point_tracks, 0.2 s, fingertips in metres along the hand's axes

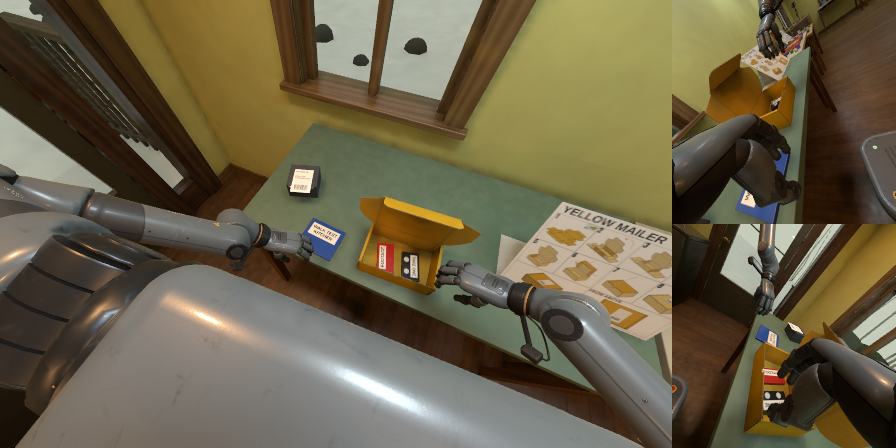R 286 165 563, -15 37 92, -72 -67 15, 37, tips 17 19 124, 26 73 124, 6 74 125, -15 74 121. L -122 106 693, 11 51 85, -99 13 6, 41, tips 17 -18 124, 26 -74 125, 6 -75 125, -15 -77 121. Base. Head 21 60. Camera 753, 0 -50 -87
0: (485.5, 282.9, 0.453)
1: (458.1, 297.0, 0.559)
2: (439.8, 280.6, 0.567)
3 thumb: (0.017, 0.019, 0.124)
4 index: (0.026, 0.073, 0.124)
5 middle: (0.006, 0.074, 0.125)
6 ring: (-0.015, 0.074, 0.121)
10: (283.4, 240.2, 0.591)
11: (285.9, 258.5, 0.695)
12: (305.1, 256.2, 0.691)
13 thumb: (0.017, -0.018, 0.124)
14 index: (0.026, -0.074, 0.125)
15 middle: (0.006, -0.075, 0.125)
16 ring: (-0.015, -0.077, 0.121)
base: (0.000, 0.000, 0.000)
head: (0.368, 1.050)

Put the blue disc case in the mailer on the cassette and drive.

0: (473.2, 280.0, 0.462)
1: (447.4, 293.2, 0.569)
2: (430.9, 278.7, 0.576)
3 thumb: (0.017, 0.024, 0.123)
4 index: (0.026, 0.070, 0.124)
5 middle: (0.006, 0.072, 0.124)
6 ring: (-0.015, 0.073, 0.121)
10: (283.2, 235.7, 0.594)
11: (286.2, 254.5, 0.698)
12: (304.5, 253.0, 0.693)
13 thumb: (0.017, -0.019, 0.124)
14 index: (0.026, -0.073, 0.125)
15 middle: (0.006, -0.074, 0.125)
16 ring: (-0.015, -0.074, 0.121)
